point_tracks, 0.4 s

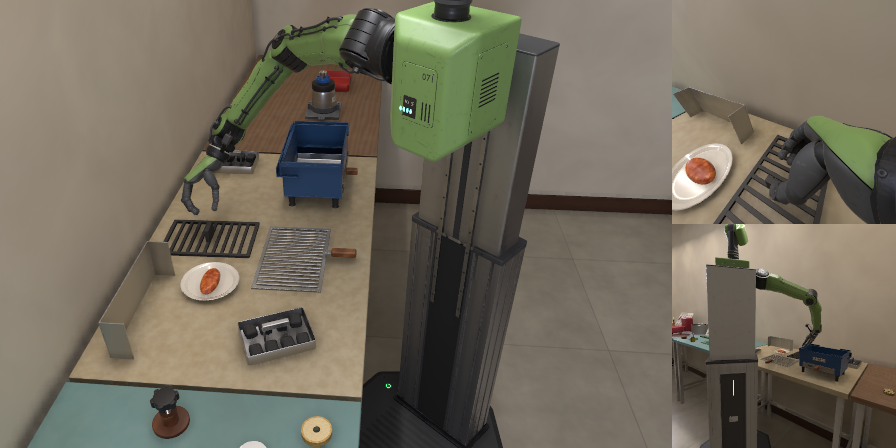R -351 -43 1547, 19 98 3, -98 19 -4, 35, tips 15 22 124, 21 72 125, 4 72 125, -12 73 122. Base. Camera 945, -1 -82 -57
0: (194.5, 162.7, 1.544)
1: (213.8, 205.0, 1.549)
2: (193.2, 209.0, 1.546)
3: (0.015, 0.022, 0.124)
4: (0.021, 0.072, 0.125)
5: (0.004, 0.072, 0.125)
6: (-0.012, 0.073, 0.122)
base: (0.000, 0.000, 0.000)

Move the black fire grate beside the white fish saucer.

0: (196.4, 166.7, 1.546)
1: (214.3, 209.6, 1.552)
2: (193.7, 212.8, 1.552)
3: (0.015, 0.021, 0.124)
4: (0.022, 0.072, 0.125)
